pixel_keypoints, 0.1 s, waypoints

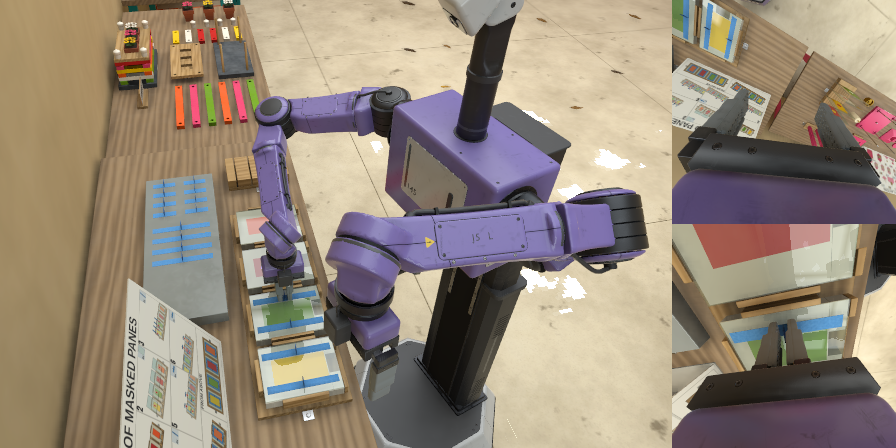R -127 171 1338, -2 74 68, 97 -14 18, 12. L 29 181 734, -2 73 68, 49 60 -63, 94. Base. Camera 1054, 2 -73 -68

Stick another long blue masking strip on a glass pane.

R446553500441605501454602501 L526615500 B500500500
